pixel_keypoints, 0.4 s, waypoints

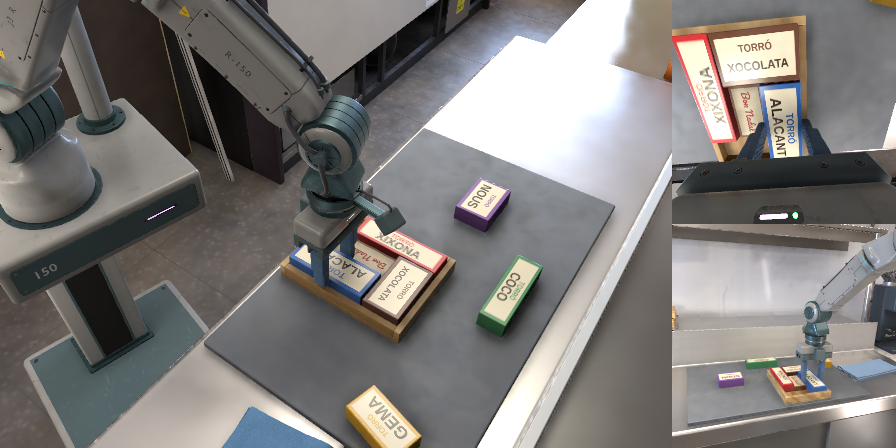R -2 55 816, 0 69 72, -59 58 -56, 50. Camera 680, -1 -69 -72

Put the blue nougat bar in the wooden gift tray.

R498468504510540500485580507
